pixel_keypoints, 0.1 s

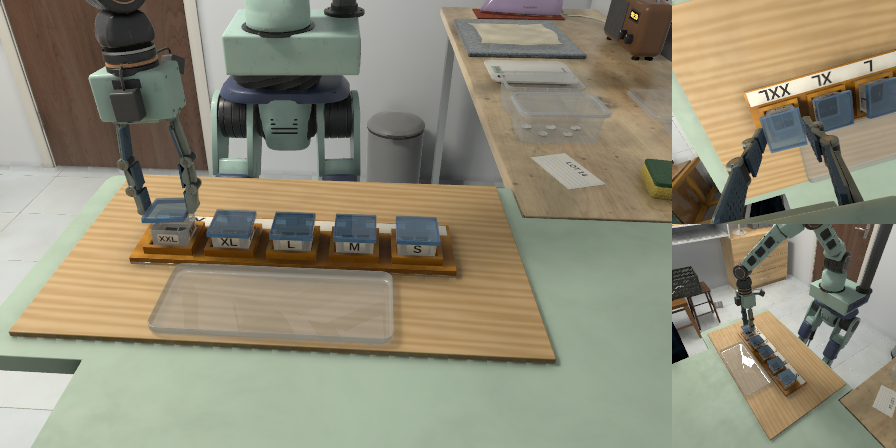R -239 -37 768, 7 87 49, 99 -3 -10, 58. Base. Camera 492, 0 -83 -56

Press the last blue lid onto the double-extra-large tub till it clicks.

R310337500309461499353458501 B500500500
